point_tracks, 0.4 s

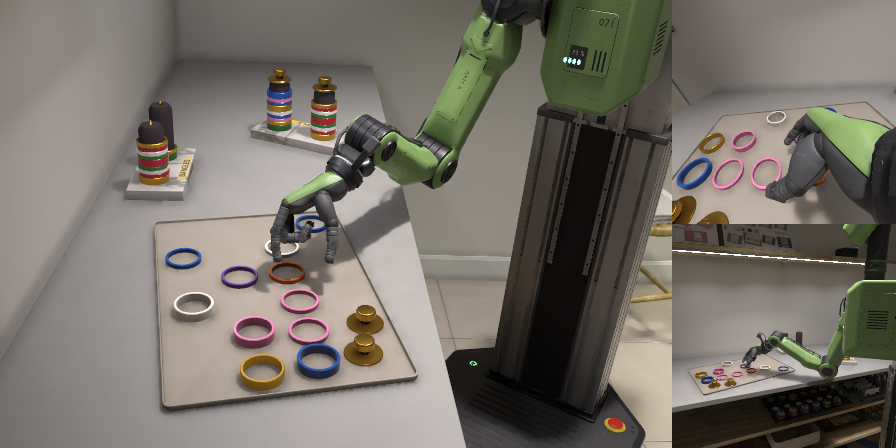R -51 48 1148, -2 98 -21, -100 -2 0, 44, tips 15 6 125, 15 87 126, 6 43 75, -10 40 66. Base. Camera 1450, 5 -88 -47
0: (304.6, 179.4, 1.174)
1: (322.9, 253.9, 1.148)
2: (282.1, 253.1, 1.148)
3: (0.015, 0.006, 0.125)
4: (0.015, 0.087, 0.126)
5: (0.006, 0.043, 0.075)
6: (-0.010, 0.040, 0.066)
base: (0.000, 0.000, 0.000)

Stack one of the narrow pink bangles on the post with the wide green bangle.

0: (306.9, 182.9, 1.179)
1: (324.4, 257.0, 1.150)
2: (283.7, 255.5, 1.148)
4: (0.015, 0.088, 0.125)
6: (-0.010, 0.040, 0.065)
